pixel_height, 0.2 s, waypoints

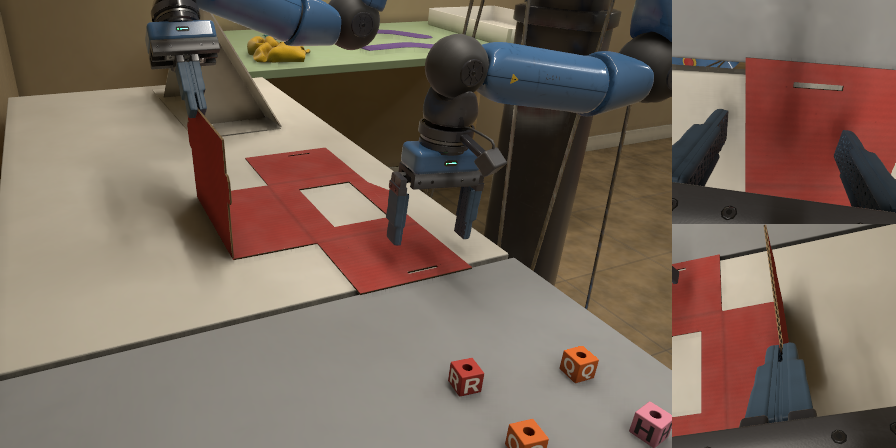R -193 246 836, 27 76 -59, -91 0 -41, 2. L 138 381 729, -5 100 -2, -95 -6 -32, 94. Base. Camera 418, 1 46 89, 100 -2 0

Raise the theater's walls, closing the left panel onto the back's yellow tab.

R195112164500499500498 L425238024500500500500 B500500500
